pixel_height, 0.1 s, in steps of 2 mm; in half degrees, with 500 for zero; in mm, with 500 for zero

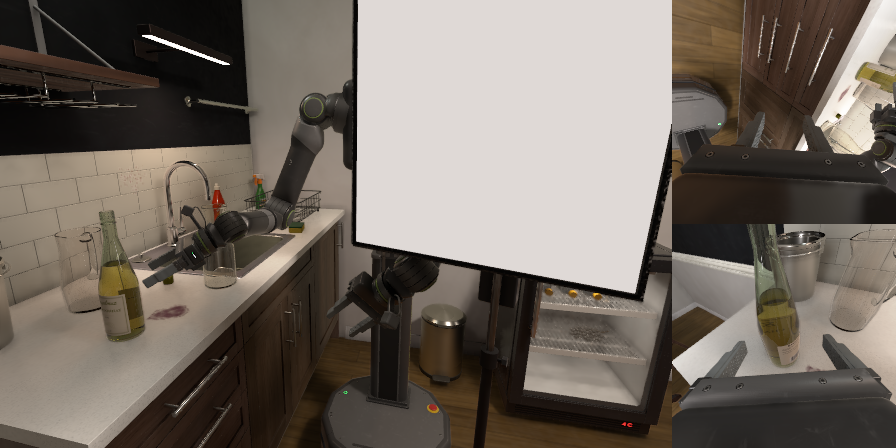R -436 309 779, -83 44 -35, -38 1 92, 110. L 13 388 686, -65 69 32, -73 -68 0, 55. Camera 1359, 0 24 97, 100 1 0

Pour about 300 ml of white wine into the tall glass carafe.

R144279518500500503500 L342321486
